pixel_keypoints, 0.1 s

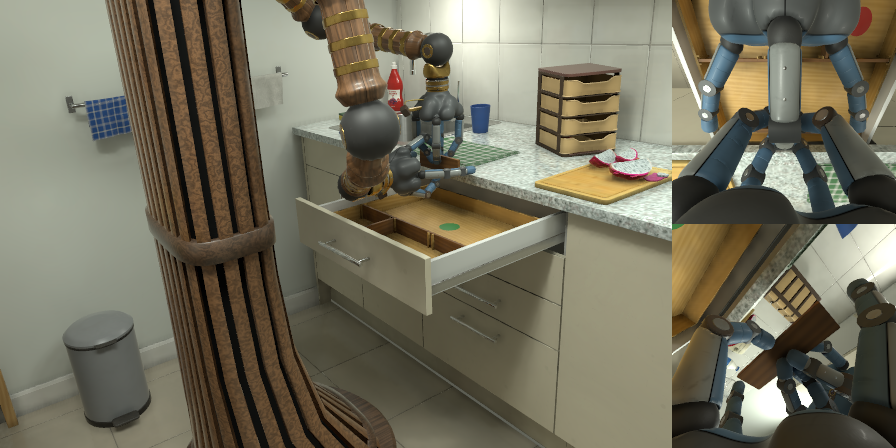R 282 -168 1583, 84 -25 47, -8 -93 -35, 40, tips 0 -31 163, 116 0 177, 0 29 163, -116 0 176. L 278 -180 1576, 8 93 36, -97 -1 23, 8, tips 0 14 177, 12 3 177, -2 -14 178, -14 -2 177. Base. Camera 1413, -8 -93 -35

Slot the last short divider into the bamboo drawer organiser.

R567420500602424501602388499t500499500i501500500m500501500r500500500 L600334500596400499604399500t500487492i482493488m505521487r519507488 B500500500
